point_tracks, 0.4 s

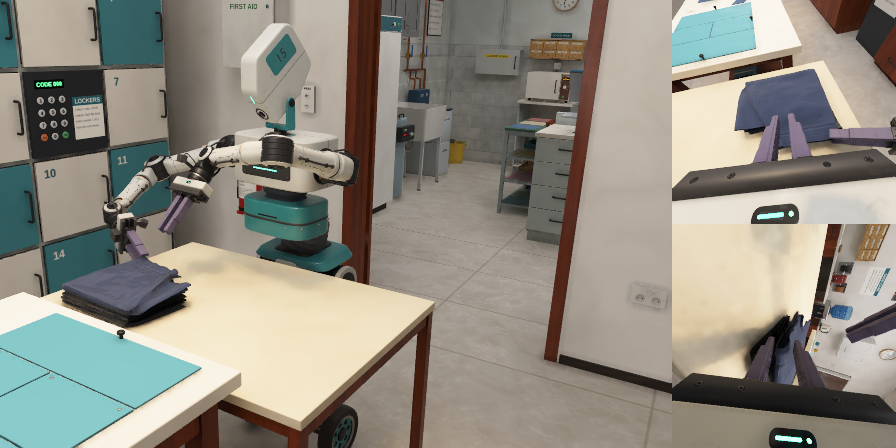R -598 109 1908, 58 56 -60, 24 -82 -52, 36. L -497 13 1799, -44 82 -36, -81 -19 55, 16. Base. Camera 725, 3 -96 -29
0: (127.4, 236.1, 1.980)
1: (141.2, 265.2, 1.923)
2: (142.7, 251.0, 1.894)
10: (186.5, 194.2, 1.842)
11: (160.7, 226.2, 1.809)
12: (168.9, 228.6, 1.789)
base: (0.000, 0.000, 0.000)

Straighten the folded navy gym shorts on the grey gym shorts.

0: (127.4, 235.8, 1.980)
1: (141.5, 262.3, 1.917)
2: (142.4, 253.3, 1.899)
10: (186.5, 194.2, 1.842)
11: (160.7, 226.1, 1.809)
12: (168.9, 228.6, 1.789)
